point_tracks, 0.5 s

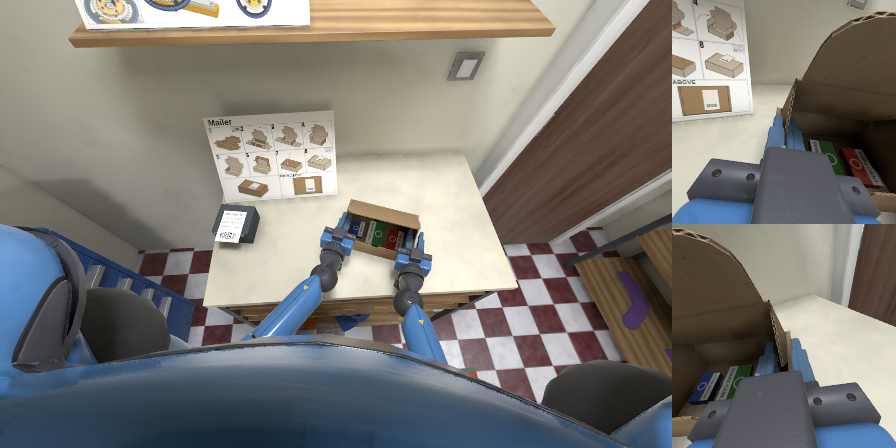R 244 38 805, 27 -74 62, 96 23 -14, 22. L 34 -19 833, 30 -73 62, 95 28 -12, 6. Base. Head 8 60. Camera 825, 1 -49 -87
0: (410.8, 268.1, 0.730)
1: (407.3, 233.6, 0.808)
2: (421.1, 236.8, 0.802)
10: (334.4, 246.6, 0.759)
11: (349.6, 218.2, 0.831)
12: (341.7, 215.9, 0.834)
base: (0.000, 0.000, 0.000)
head: (0.138, 1.048)

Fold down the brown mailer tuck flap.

0: (417.8, 283.0, 0.672)
1: (409.8, 246.2, 0.758)
2: (427.1, 248.5, 0.748)
10: (334.4, 246.5, 0.759)
11: (349.2, 218.2, 0.832)
12: (342.1, 216.1, 0.835)
head: (0.137, 1.048)
